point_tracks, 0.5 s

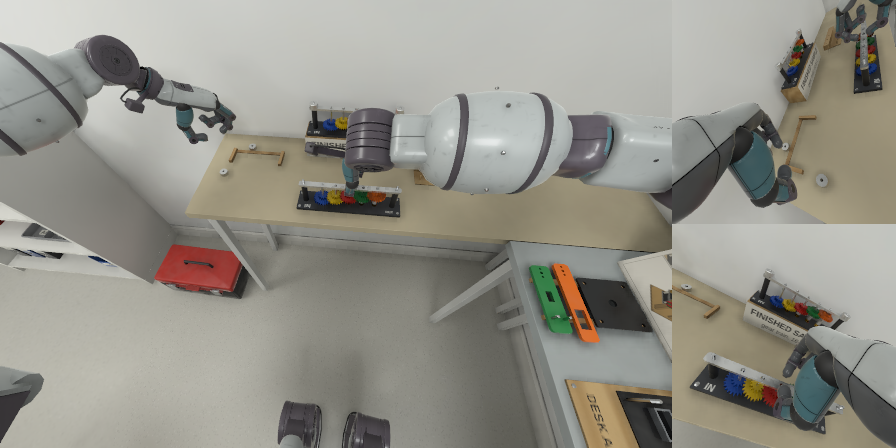R 40 -104 651, -9 56 82, 20 -80 57, 7, tips 24 38 134, 27 74 136, 9 55 79. L -342 -248 706, -2 50 87, -81 50 -30, 19, tips 24 -31 133, 25 -86 135, 9 -54 93. Base. Camera 576, 0 -54 -84
0: (357.7, 145.5, 0.553)
1: (349.4, 186.8, 0.644)
2: (351.2, 179.5, 0.659)
3: (0.024, 0.038, 0.134)
4: (0.027, 0.074, 0.136)
5: (0.009, 0.055, 0.079)
10: (193.6, 95.3, 0.602)
11: (207.1, 137.9, 0.701)
12: (220.3, 132.5, 0.712)
13: (0.024, -0.031, 0.133)
14: (0.025, -0.086, 0.135)
15: (0.009, -0.054, 0.093)
base: (0.000, 0.000, 0.000)

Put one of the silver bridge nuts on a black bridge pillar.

0: (409.7, 132.8, 0.516)
1: (393.9, 179.2, 0.606)
2: (394.6, 170.2, 0.624)
3: (0.024, 0.036, 0.133)
4: (0.026, 0.080, 0.135)
5: (0.009, 0.055, 0.092)
10: (229.7, 106.8, 0.698)
11: (238.8, 139.5, 0.805)
12: (250.7, 139.6, 0.803)
15: (0.009, -0.054, 0.092)
